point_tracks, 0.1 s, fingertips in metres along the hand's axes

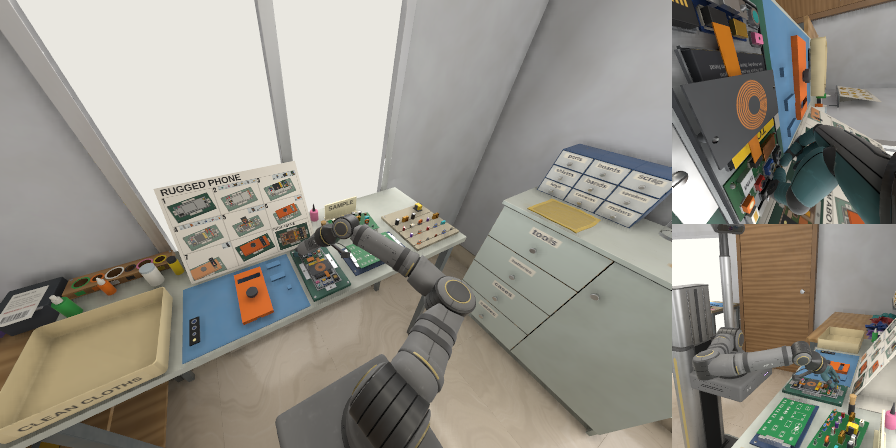R -114 96 779, -29 25 92, -89 29 -36, 0, tips 15 30 90, 15 48 91, 5 36 56. Base. Camera 1438, 0 -78 -63
0: (308.3, 245.3, 0.668)
1: (304.9, 249.7, 0.782)
2: (299.5, 251.6, 0.775)
3 thumb: (0.015, 0.030, 0.090)
4 index: (0.015, 0.048, 0.091)
5 middle: (0.005, 0.036, 0.056)
base: (0.000, 0.000, 0.000)

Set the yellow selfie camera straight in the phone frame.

0: (305.8, 238.2, 0.673)
1: (305.2, 250.1, 0.782)
2: (299.8, 252.1, 0.775)
3 thumb: (0.015, 0.032, 0.089)
4 index: (0.016, 0.046, 0.090)
5 middle: (0.005, 0.036, 0.057)
